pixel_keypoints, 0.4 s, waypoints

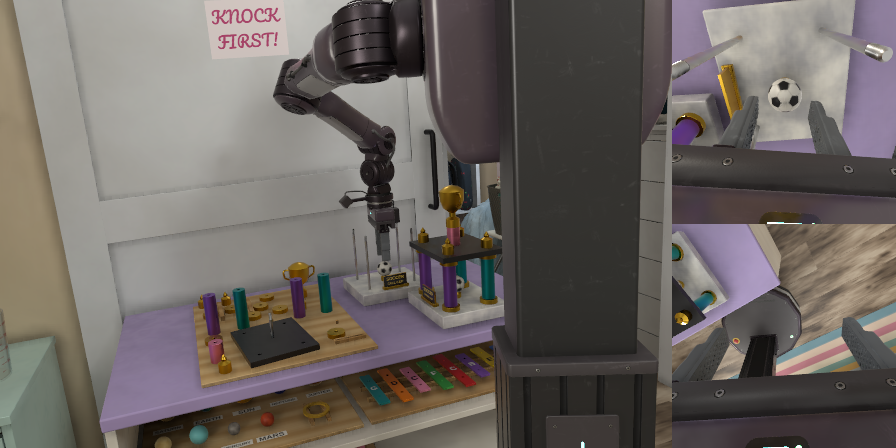R 504 -150 1088, 9 97 20, 99 -7 -14, 110. L 120 74 1335, 9 97 20, -13 -19 97, 48. Base. Camera 459, -9 -97 -21

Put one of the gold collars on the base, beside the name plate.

R742301499709394499775386499 L535422484535490482540497487 B500500500
